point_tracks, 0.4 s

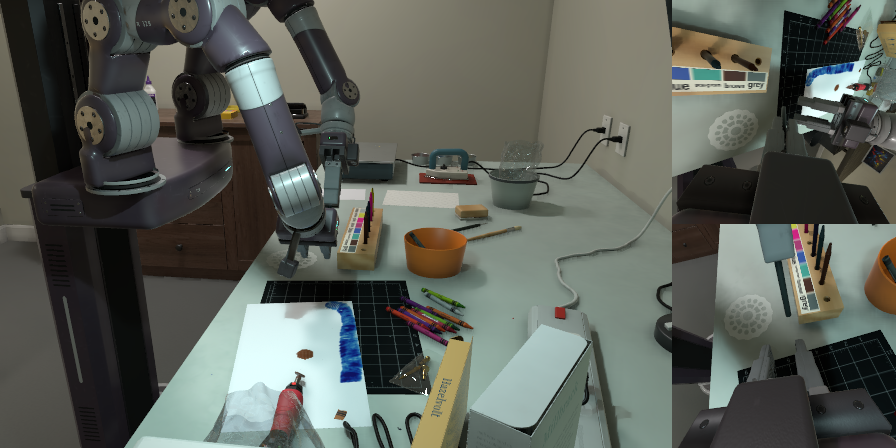R -36 45 971, 10 42 90, 99 4 -13, 30. L -9 -45 1037, -8 95 -29, -11 -30 -95, 7. Base. Camera 442, -1 -94 -34
0: (305.0, 219.6, 0.863)
1: (301.4, 247.3, 0.974)
2: (328.8, 248.7, 0.968)
10: (335.3, 142.3, 1.072)
11: (329.6, 197.0, 1.024)
12: (331.3, 201.7, 1.050)
base: (0.000, 0.000, 0.000)

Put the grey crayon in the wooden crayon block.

0: (304.8, 219.4, 0.863)
1: (301.3, 247.3, 0.975)
2: (328.6, 248.7, 0.968)
10: (347.4, 136.9, 1.031)
11: (344.0, 199.5, 1.017)
12: (345.4, 200.2, 1.041)
